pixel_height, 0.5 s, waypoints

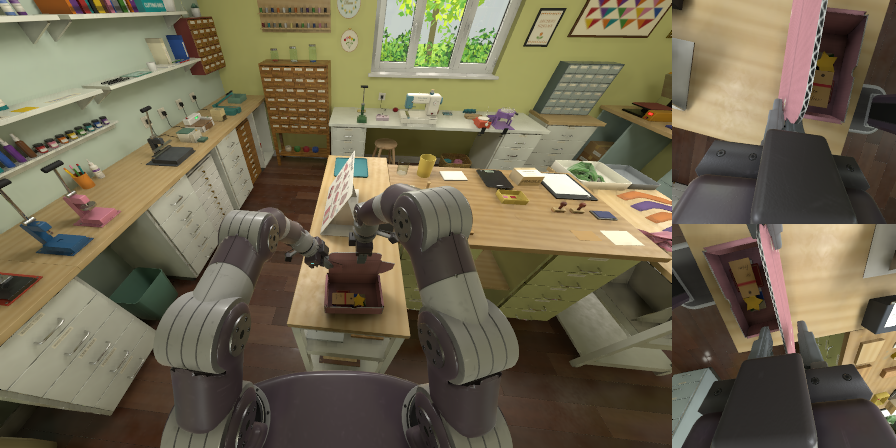R 86 617 482, 0 99 15, 2 -15 99, 38. L -26 693 498, 48 87 12, -3 16 -99, 7. Base. Camera 851, 0 70 72, 100 0 0

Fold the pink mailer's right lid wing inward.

R374253237501498514522 L328264152500500500493 B500500500
